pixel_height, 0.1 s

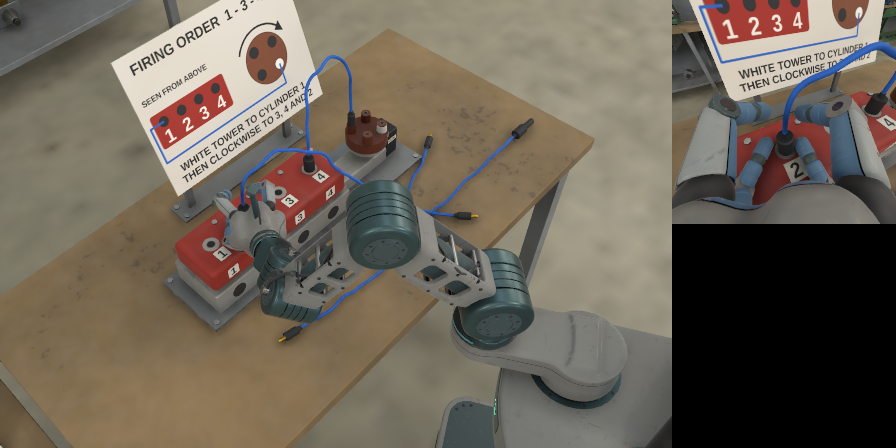R -203 1043 885, -37 34 86, 72 69 3, 50, tips 0 -35 157, 32 0 156, 0 34 157, -34 0 157. Base. Camera 1214, -2 78 62, 100 2 0

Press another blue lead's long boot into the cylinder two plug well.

R242202177497502503517t500493501i510500502m500509501r492500501 B500500500
